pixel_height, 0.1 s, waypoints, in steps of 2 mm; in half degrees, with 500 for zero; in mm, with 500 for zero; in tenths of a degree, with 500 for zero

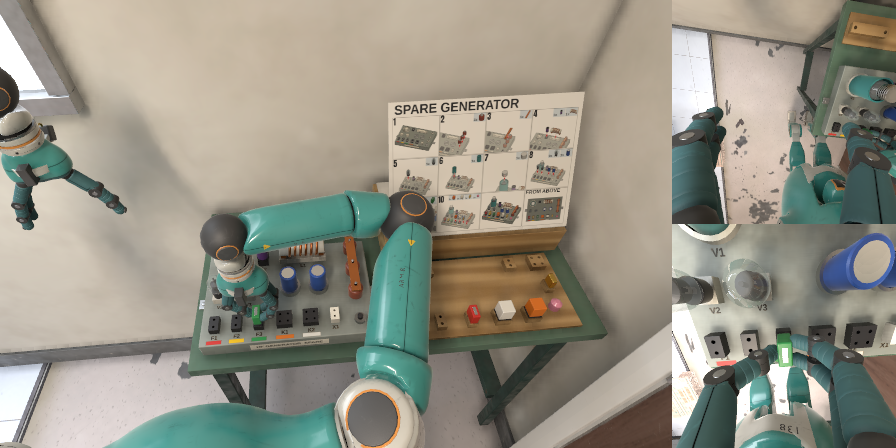R -165 714 399, 4 100 1, 100 -5 9, 9, tips 0 -12 144, 12 14 146, -12 14 146. L -461 511 480, 0 100 0, 99 0 17, 126, tips 0 75 145, 12 -74 147, -12 -74 147. Base. Camera 1621, -1 75 66, 100 1 0

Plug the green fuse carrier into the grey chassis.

R255313447499499502491t500530481i500476489m500476488 L073211555 B500500500
